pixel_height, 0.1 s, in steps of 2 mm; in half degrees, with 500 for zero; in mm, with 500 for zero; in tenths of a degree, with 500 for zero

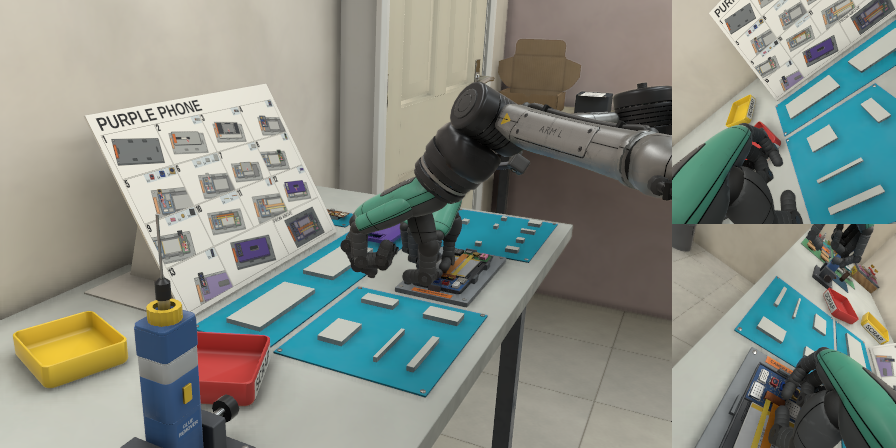R 158 400 954, 3 100 -3, -55 -1 -84, 3, tips 17 33 106, 19 57 107, 7 44 68, -10 41 61, -21 40 55. L 62 303 704, 0 100 0, 91 0 -41, 17, tips 17 -24 107, 17 -69 108, 7 -43 74, -10 -41 66, -21 -39 60. Base. Camera 1263, 0 31 95, 100 -1 0

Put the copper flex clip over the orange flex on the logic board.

R437277431500500500504t500498500i499503500m500500500r500500500l500499501 L388283480500500500501t500500500i500500500m500500500r500500499l501500500 B500500500
